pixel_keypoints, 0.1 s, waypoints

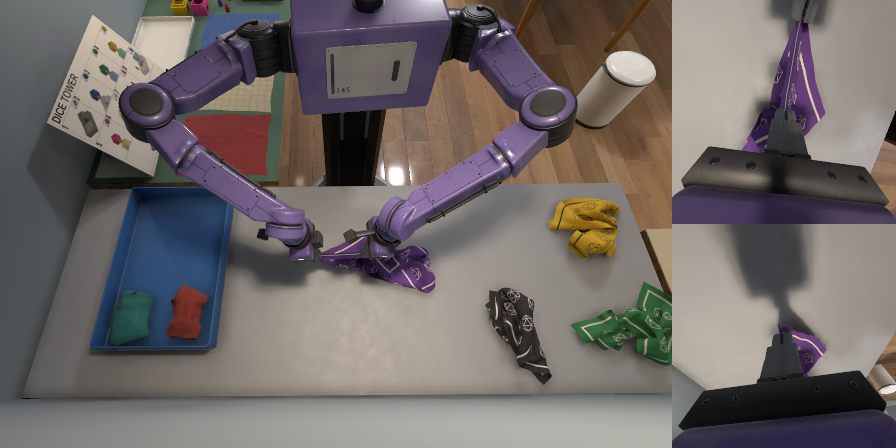R -55 79 927, 24 40 89, -4 -91 42, 2. L 79 73 928, -26 41 87, -4 -91 41, 2. Base. Camera 1757, -1 -42 -91

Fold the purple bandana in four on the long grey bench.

R454523520468551520468544517 L535518521518540517518547520 B500500500
